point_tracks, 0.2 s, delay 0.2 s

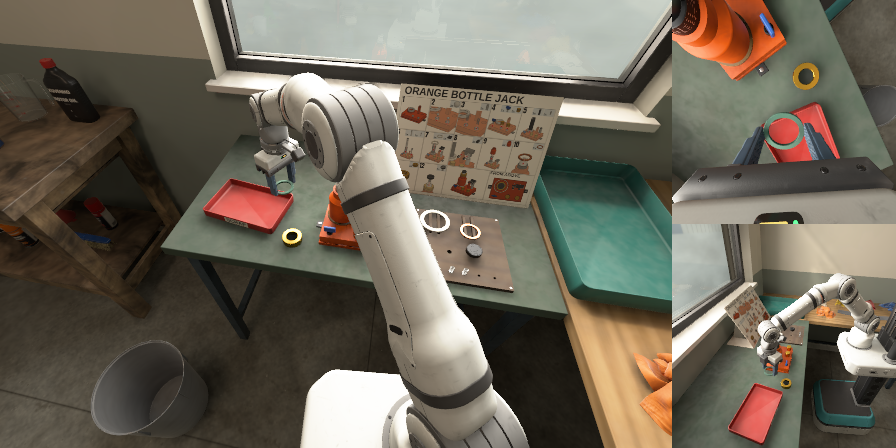R -147 -110 829, 1 65 76, -64 59 -50, 56. Base. Camera 684, 0 -66 -75
0: (275.3, 147.1, 0.739)
1: (291.9, 176.6, 0.848)
2: (272.0, 190.9, 0.810)
base: (0.000, 0.000, 0.000)

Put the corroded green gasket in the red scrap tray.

0: (252.4, 165.7, 0.795)
1: (270.5, 193.5, 0.898)
2: (250.8, 202.6, 0.873)
